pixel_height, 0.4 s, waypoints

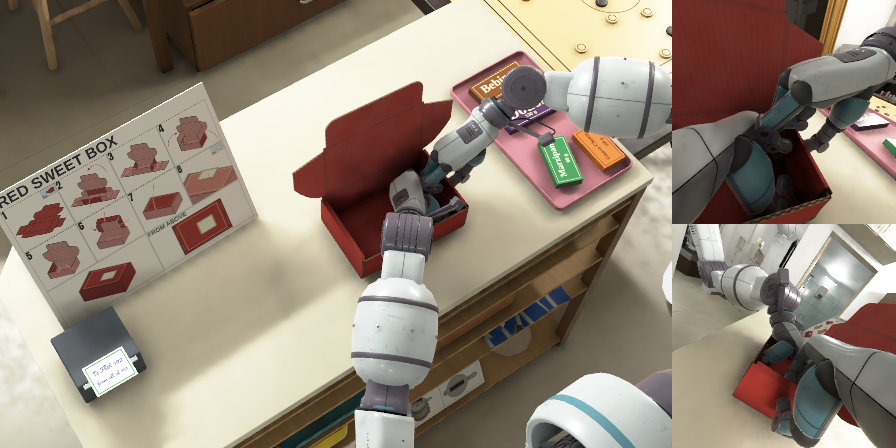R 213 1579 1014, -27 95 -14, -82 -30 -49, 8, tips 25 36 134, 27 72 132, 9 56 81. L 209 1625 1007, 53 80 29, 50 -2 -87, 16, tips 24 -32 133, 25 -84 135, 9 -54 93. Base. Camera 1627, 1 86 51, 100 -1 0

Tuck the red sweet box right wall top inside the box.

R438190034502501494492t500508497i499501500m500500499 L433201008501500500497t505500500i502506497m500500499 B500500500
